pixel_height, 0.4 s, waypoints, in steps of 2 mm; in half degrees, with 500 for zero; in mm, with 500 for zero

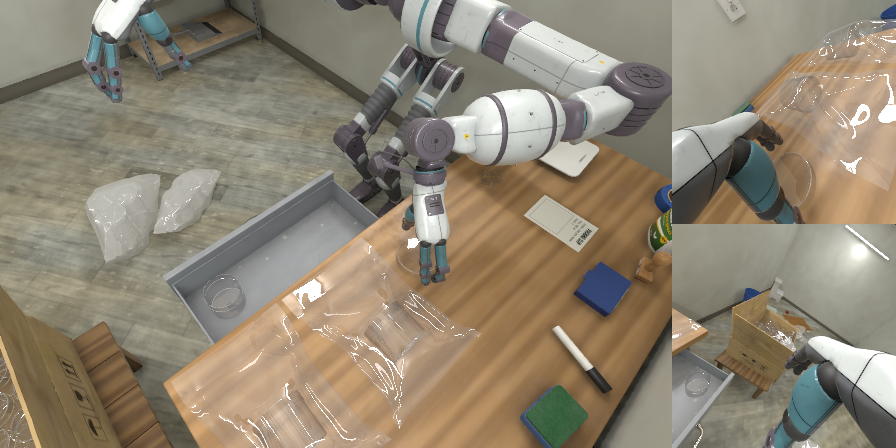R -352 402 631, 0 100 0, -75 0 -67, 119, tips 21 -14 152, 30 130 154, 6 130 155. L 189 700 430, 1 100 1, -23 0 97, 119, tips 21 13 152, 30 -130 153, 6 -130 155. Camera 1544, 1 81 58, 100 -1 0

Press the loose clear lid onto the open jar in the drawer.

R148076571 L416254412500500500484t500489502i500507502m500508500
